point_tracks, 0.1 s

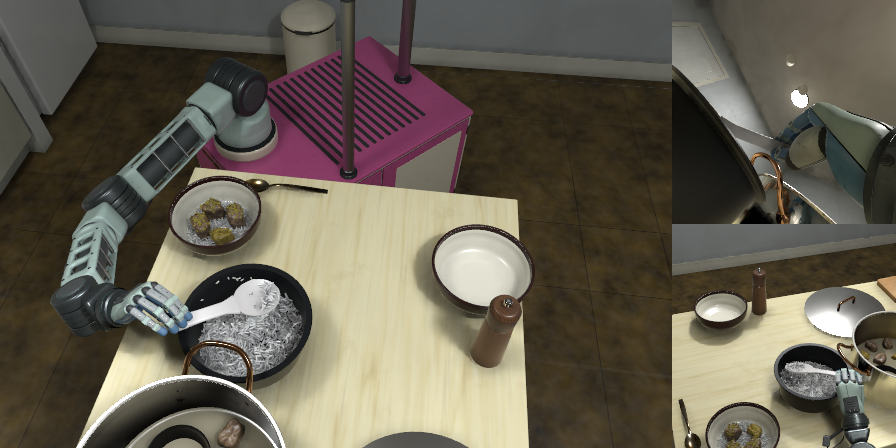R -236 148 876, 86 48 -18, 26 -71 -66, 0, tips 14 32 104, 17 45 105, 4 44 105, -11 41 101, -23 42 92. Camera 913, -2 -61 -79
0: (120.1, 280.5, 0.897)
1: (181.4, 322.7, 0.883)
2: (182.4, 315.1, 0.870)
3: (0.014, 0.032, 0.104)
4: (0.017, 0.045, 0.105)
5: (0.004, 0.044, 0.105)
6: (-0.011, 0.041, 0.101)
7: (-0.023, 0.042, 0.092)

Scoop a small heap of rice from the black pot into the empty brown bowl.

0: (119.3, 281.1, 0.897)
1: (180.5, 323.1, 0.881)
2: (181.3, 315.4, 0.868)
3: (0.016, 0.063, 0.087)
4: (0.016, 0.023, 0.092)
5: (0.004, 0.034, 0.099)
6: (-0.009, 0.036, 0.099)
